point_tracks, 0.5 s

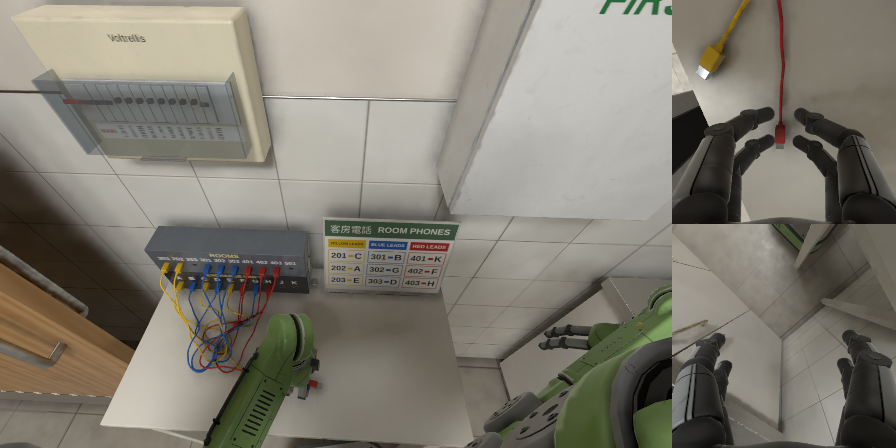R 535 302 628, 0 66 75, -72 -52 46, 126, tips 18 -74 147, 18 74 147, -18 74 147, -18 -74 147. L -83 369 706, 0 66 75, 20 -73 65, 21, tips 18 18 146, 18 -19 147, -18 -19 147, -18 19 147. Base. Camera 1651, 0 -66 -75
0: (623.9, 343.1, 0.538)
1: (622.1, 389.1, 0.595)
2: (546.9, 338.8, 0.662)
3: (0.018, -0.074, 0.147)
4: (0.018, 0.074, 0.147)
5: (-0.018, 0.074, 0.147)
6: (-0.018, -0.074, 0.147)
10: (295.8, 359.5, 0.616)
11: (303.1, 366.1, 0.719)
12: (298.4, 384.2, 0.693)
13: (0.018, 0.018, 0.146)
14: (0.018, -0.019, 0.147)
15: (-0.018, -0.019, 0.147)
16: (-0.018, 0.019, 0.147)
base: (0.000, 0.000, 0.000)

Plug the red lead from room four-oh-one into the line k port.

10: (297.2, 362.6, 0.632)
11: (303.9, 369.8, 0.733)
12: (299.9, 385.1, 0.710)
13: (0.018, 0.015, 0.146)
14: (0.018, -0.015, 0.147)
15: (-0.018, -0.016, 0.147)
16: (-0.018, 0.014, 0.147)
